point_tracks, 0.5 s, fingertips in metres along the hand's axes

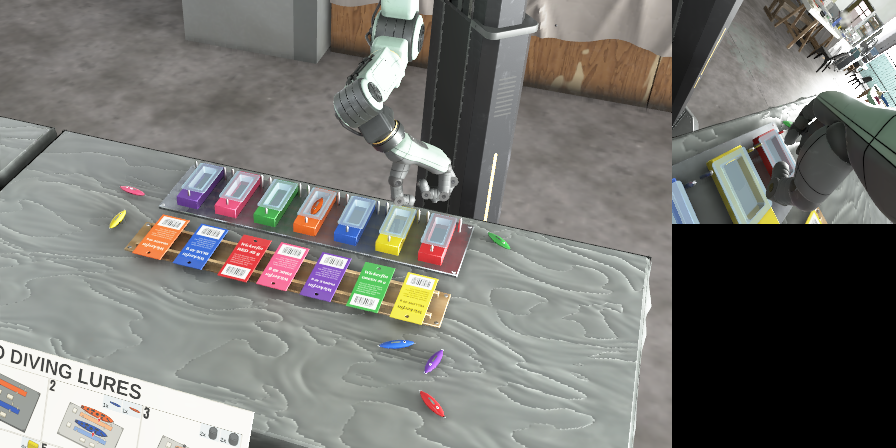R 167 -37 1722, 4 87 49, 98 -12 13, 16, tips 22 32 129, 23 81 131, 8 52 89, -14 48 79. Base. Camera 1113, 2 -78 -62
0: (422.1, 146.8, 1.664)
1: (412.9, 204.9, 1.720)
2: (431.0, 202.7, 1.724)
3 thumb: (0.022, 0.032, 0.129)
4 index: (0.023, 0.081, 0.131)
5 middle: (0.008, 0.052, 0.089)
6 ring: (-0.014, 0.048, 0.079)
base: (0.000, 0.000, 0.000)

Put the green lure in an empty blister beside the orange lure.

0: (487.4, 158.3, 1.637)
1: (476.1, 213.9, 1.703)
2: (491.7, 208.2, 1.715)
3 thumb: (0.022, 0.031, 0.129)
6 ring: (-0.014, 0.049, 0.079)
